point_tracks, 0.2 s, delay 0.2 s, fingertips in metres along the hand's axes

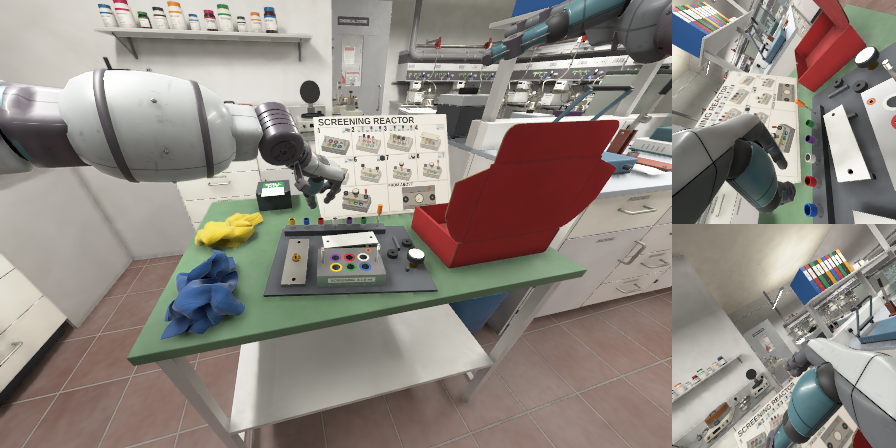R 267 -279 349, -71 -13 70, 61 -60 51, 119, tips 21 -14 152, 30 130 154, 6 130 155. L -43 -66 631, -19 55 81, -82 37 -44, 11, tips 21 -35 153, 23 -80 155, 8 -54 93. Camera 404, 0 -84 -54
0: (631.6, 0.7, 0.265)
1: (495.0, 53.4, 0.313)
2: (515.4, 35.6, 0.384)
3 thumb: (0.021, -0.014, 0.152)
4 index: (0.030, 0.130, 0.154)
5 middle: (0.006, 0.130, 0.155)
10: (326.4, 167.4, 0.534)
11: (314.9, 201.4, 0.624)
12: (324.3, 197.8, 0.638)
13 thumb: (0.021, -0.035, 0.153)
14 index: (0.023, -0.080, 0.155)
15 middle: (0.008, -0.054, 0.093)

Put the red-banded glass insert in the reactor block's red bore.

0: (631.4, 1.0, 0.266)
1: (494.9, 53.6, 0.314)
2: (515.3, 35.8, 0.384)
10: (331.4, 174.8, 0.557)
11: (316.3, 208.4, 0.638)
12: (323.5, 203.6, 0.657)
13 thumb: (0.021, -0.036, 0.153)
14 index: (0.022, -0.081, 0.155)
